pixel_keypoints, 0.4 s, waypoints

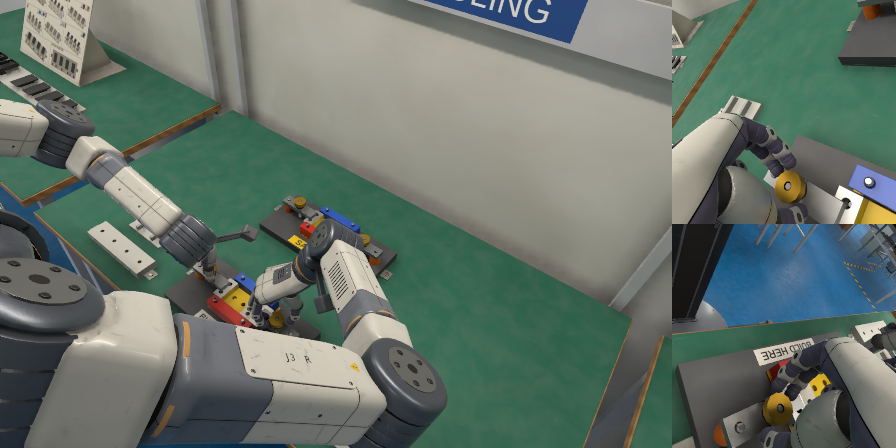R -113 183 882, -4 71 70, -100 -2 -5, 33, tips 15 22 124, 24 71 125, 6 71 125, -10 40 66, -21 39 59. L -268 93 965, -5 71 70, 29 68 -67, 33, tips 15 -23 124, 24 -71 125, 6 -71 126, -10 -40 66, -22 -39 59. Base. Camera 832, 4 -71 -70

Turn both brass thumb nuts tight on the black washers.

R437582499453641498428639500t500505500i500496500m500495500l500499499 L364504500375576502373551498t500495500i500504500m500506499r500500499l501500500 B500500500
